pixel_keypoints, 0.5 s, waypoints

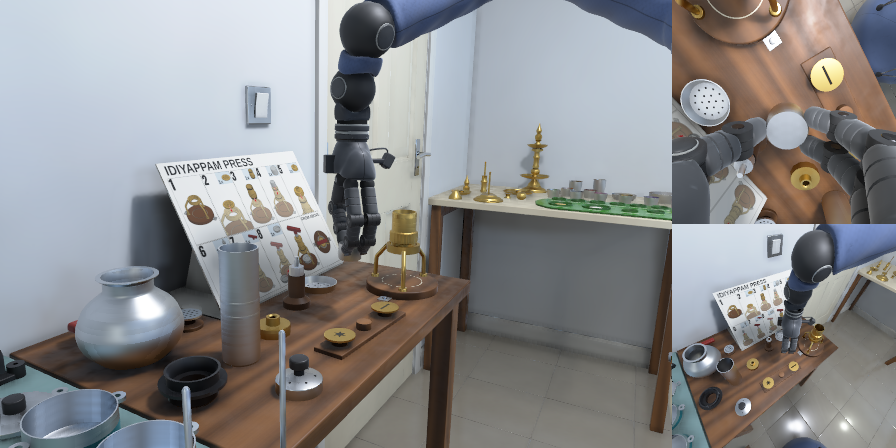R 24 28 921, -2 98 21, 37 20 -91, 32, tips 0 -27 176, 15 28 178, -15 27 178. Base. Camera 355, 1 -98 -21

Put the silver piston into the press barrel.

R559351583548443566565446598t500514496i500488496m500489497 B500500500
